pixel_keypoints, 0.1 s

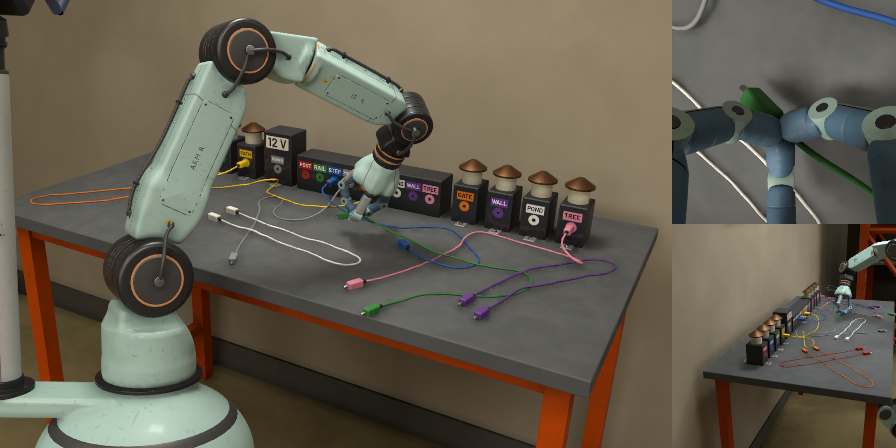R 36 -17 1488, -39 70 59, 69 65 -32, 1, tips 0 -10 130, 8 1 133, -8 2 133. Base. Camera 582, 2 -93 -37

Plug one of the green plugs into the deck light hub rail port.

R540416499513478500518485502t500509494i482493485m517493486 B500500500
